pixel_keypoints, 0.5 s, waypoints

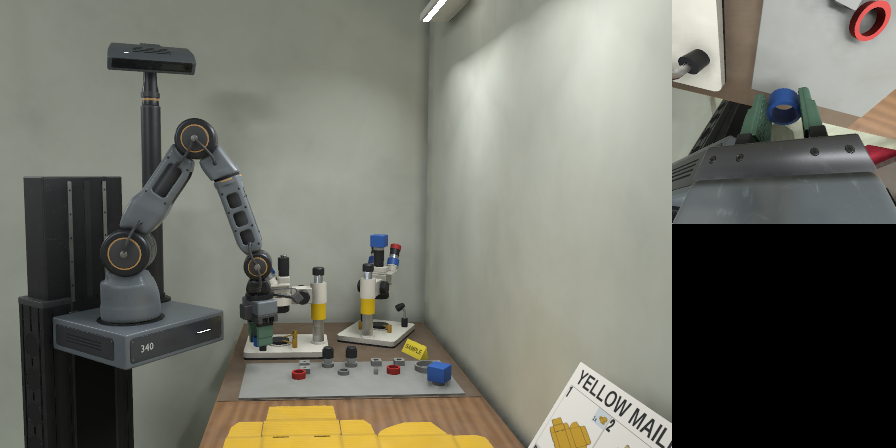R -189 288 1523, 2 99 10, 54 7 -84, 35. Base. Camera 1306, 1 -100 -9

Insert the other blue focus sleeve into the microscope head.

R404500539414565534415567552 B500500500
